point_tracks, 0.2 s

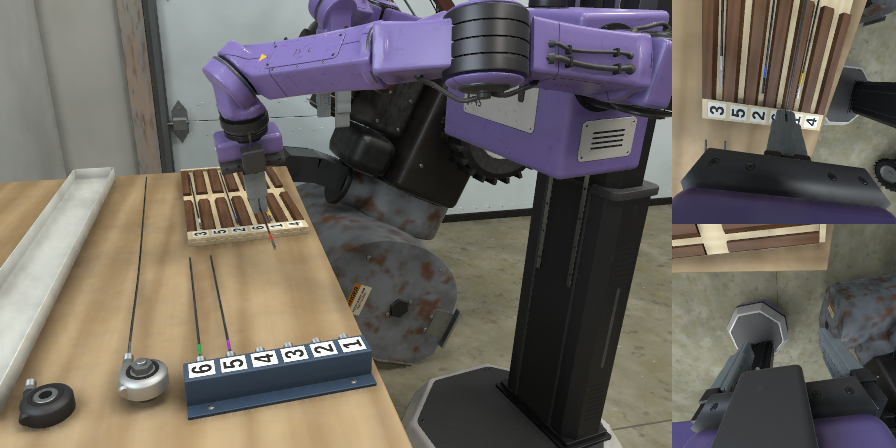R -7 -223 1177, 0 92 38, -37 -35 86, 94. L -123 -35 903, 6 81 59, 96 -22 20, 2. Camera 367, 0 -93 -38
0: (331.7, 54.7, 1.131)
1: (342.3, 120.5, 1.128)
2: (322.2, 109.9, 1.226)
10: (245.9, 132.8, 0.833)
11: (263.9, 199.7, 0.905)
12: (250.5, 202.5, 0.901)

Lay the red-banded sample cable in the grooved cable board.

0: (331.7, 54.8, 1.131)
1: (342.3, 120.6, 1.128)
2: (322.2, 110.1, 1.226)
10: (250.1, 122.0, 0.901)
11: (269.9, 184.1, 0.974)
12: (258.5, 187.1, 0.970)
